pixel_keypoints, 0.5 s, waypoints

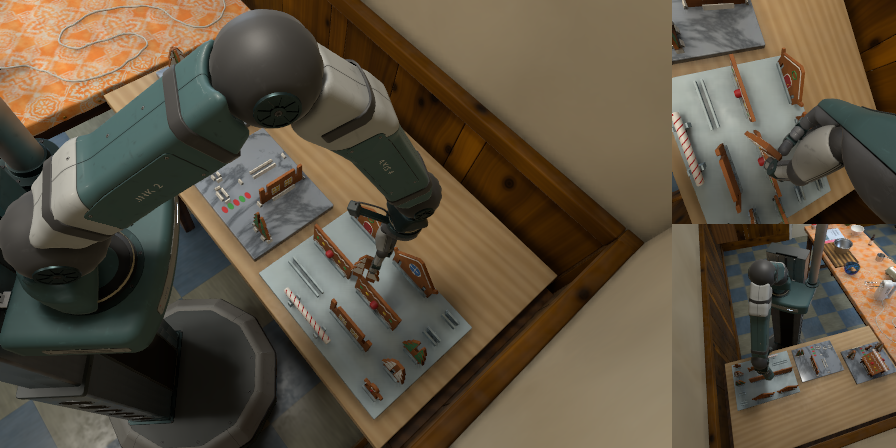R 81 81 886, -27 85 45, 24 -39 89, 0, tips 20 35 123, 19 50 107, 6 44 68. Base. Camera 998, 8 -45 -89

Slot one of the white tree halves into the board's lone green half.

R464407524471495525470489524t501503499i500500500m500500502 B500500500
